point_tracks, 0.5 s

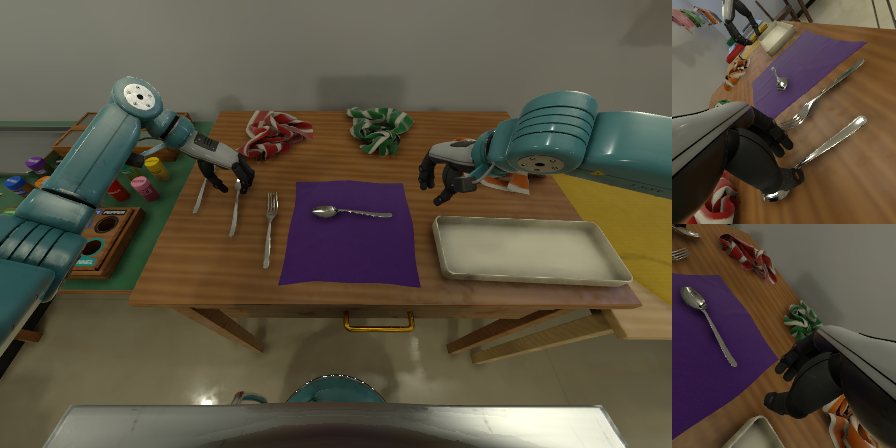R 191 -64 489, 0 58 82, -29 -78 55, 28, tips 15 25 124, 21 68 125, 4 68 125. L -240 -85 579, 1 58 81, -100 4 -2, 28, tips 15 -25 125, 21 -68 125, 4 -68 125. Base. Head 0 55. Camera 1291, 0 -57 -82
0: (456.2, 138.8, 0.391)
1: (438.0, 199.4, 0.476)
2: (425.7, 182.2, 0.502)
3: (0.015, 0.025, 0.124)
4: (0.021, 0.068, 0.125)
5: (0.004, 0.068, 0.125)
10: (211.2, 143.6, 0.482)
11: (222.1, 187.1, 0.579)
12: (242.8, 186.4, 0.580)
13: (0.015, -0.025, 0.125)
14: (0.021, -0.068, 0.125)
15: (0.004, -0.068, 0.125)
base: (0.000, 0.000, 0.000)
head: (0.001, 0.959)

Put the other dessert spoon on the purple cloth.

0: (485.5, 140.8, 0.387)
1: (462.3, 201.3, 0.473)
2: (447.7, 184.3, 0.499)
4: (0.021, 0.067, 0.125)
10: (215.3, 151.7, 0.498)
11: (225.2, 192.7, 0.595)
12: (245.3, 192.0, 0.596)
13: (0.015, -0.026, 0.125)
